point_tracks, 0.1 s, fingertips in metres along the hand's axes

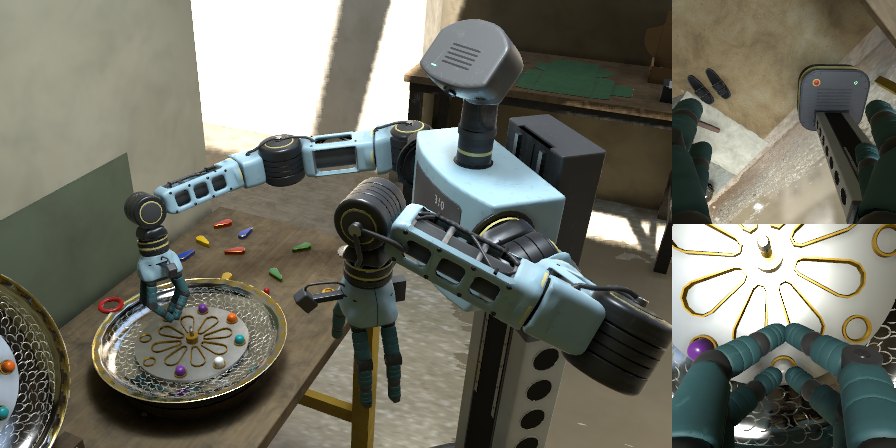R -341 181 1336, 14 94 30, -81 28 -51, 0, tips 19 -5 131, 19 7 131, -19 8 130, -19 -9 129. L 37 178 859, -1 86 50, -27 -49 83, 112, tips 19 66 131, 19 -66 131, -19 -66 131, -19 66 131. Base. Camera 919, 1 -87 -50
0: (155.8, 256.8, 1.300)
1: (173.3, 309.3, 1.341)
2: (164.1, 312.7, 1.331)
3 thumb: (0.019, -0.005, 0.131)
4 index: (0.019, 0.007, 0.131)
5 middle: (-0.019, 0.008, 0.130)
6 ring: (-0.019, -0.009, 0.129)
10: (366.3, 283.9, 0.799)
11: (348.9, 327.2, 0.914)
12: (379.5, 393.3, 0.804)
13 thumb: (0.019, 0.066, 0.131)
14 index: (0.019, -0.066, 0.131)
15 middle: (-0.019, -0.066, 0.131)
16 ring: (-0.019, 0.066, 0.131)
base: (0.000, 0.000, 0.000)

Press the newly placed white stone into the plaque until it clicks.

0: (154.7, 257.5, 1.301)
1: (172.9, 310.0, 1.342)
2: (163.7, 313.4, 1.332)
3 thumb: (0.019, -0.002, 0.130)
4 index: (0.019, 0.002, 0.129)
5 middle: (-0.019, 0.004, 0.129)
6 ring: (-0.019, -0.005, 0.129)
10: (363.8, 284.0, 0.799)
11: (346.9, 327.3, 0.914)
12: (377.2, 393.3, 0.804)
